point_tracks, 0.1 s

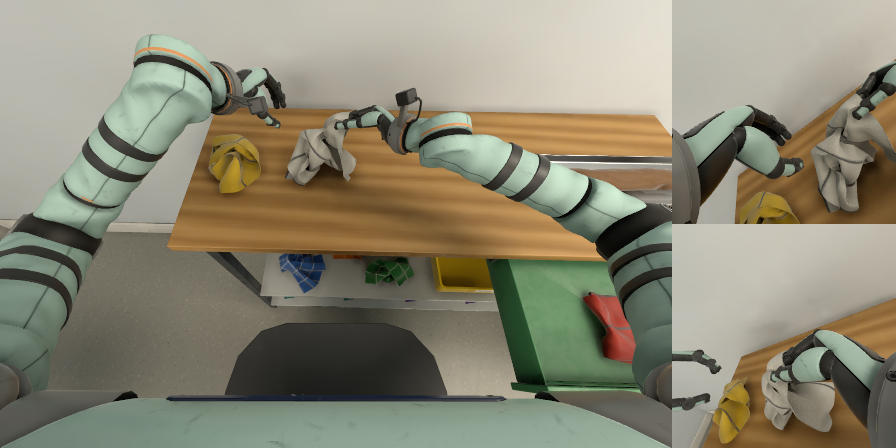R 10 -192 505, -96 5 28, 17 -70 69, 0, tips 13 35 106, 19 42 106, 4 43 106. L -107 -204 479, 31 28 91, -10 96 -26, 29, tips 13 -19 104, 18 -60 105, 4 -61 105. Base. Head 0 55. Camera 1355, 0 -47 -88
0: (404.4, 113.0, 0.471)
1: (339.3, 125.7, 0.498)
2: (340.9, 121.1, 0.512)
3: (0.013, 0.035, 0.106)
4: (0.019, 0.042, 0.106)
5: (0.004, 0.043, 0.106)
10: (233.0, 55.1, 0.370)
11: (274.4, 123.3, 0.472)
12: (278.6, 100.4, 0.485)
13: (0.013, -0.019, 0.104)
14: (0.018, -0.060, 0.105)
15: (0.004, -0.061, 0.105)
base: (0.000, 0.000, 0.000)
head: (0.001, 0.959)

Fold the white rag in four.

0: (412.7, 92.0, 0.441)
1: (344.9, 114.7, 0.476)
2: (346.0, 109.5, 0.489)
3: (0.015, 0.060, 0.096)
4: (0.016, 0.027, 0.098)
5: (0.004, 0.033, 0.101)
10: (214.9, 54.8, 0.366)
11: (265.9, 123.7, 0.463)
12: (270.6, 100.9, 0.477)
15: (0.004, -0.060, 0.105)
head: (-0.001, 0.959)
